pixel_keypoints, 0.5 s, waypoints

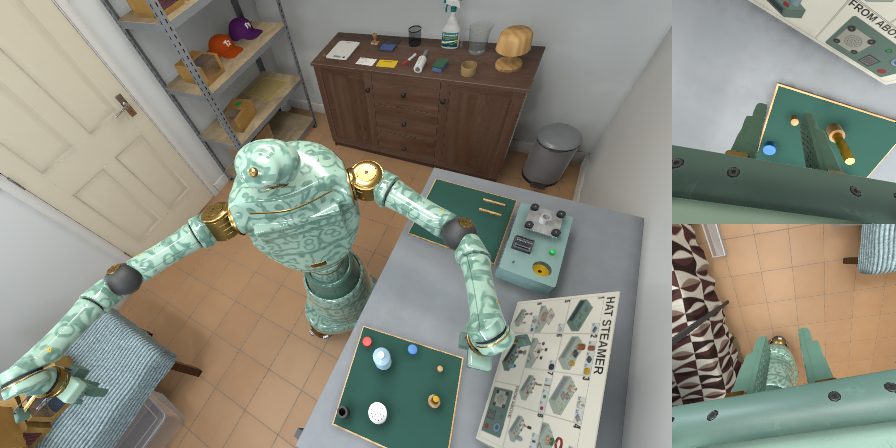R -665 461 875, 19 55 81, -90 -24 37, 32. L 359 336 821, 20 54 82, -27 83 -48, 37. Base. Camera 1072, -19 -55 -81

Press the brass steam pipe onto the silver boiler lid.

R224736500 L604747454599774458602736460 B500500500
